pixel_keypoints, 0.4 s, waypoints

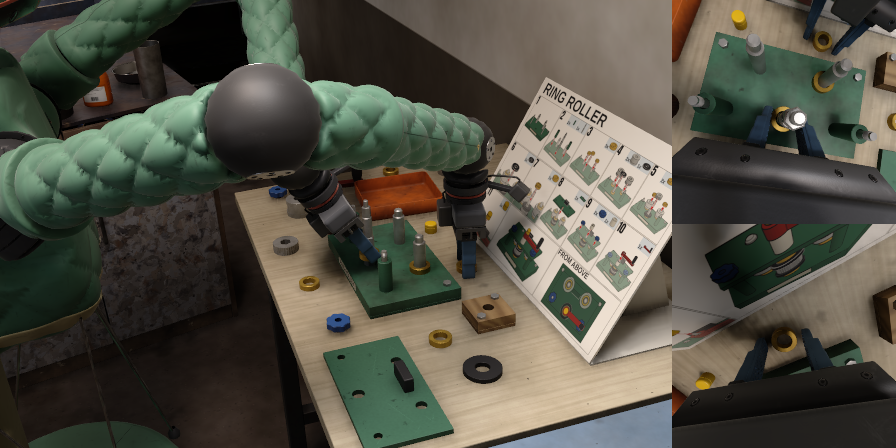R 215 63 1328, 8 88 47, 1 47 -88, 48. L 53 40 1320, 57 65 51, 27 44 -86, 33. Camera 700, -8 -88 -46

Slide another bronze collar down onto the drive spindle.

R628458500625540500631571500 L490474506533550516529541495
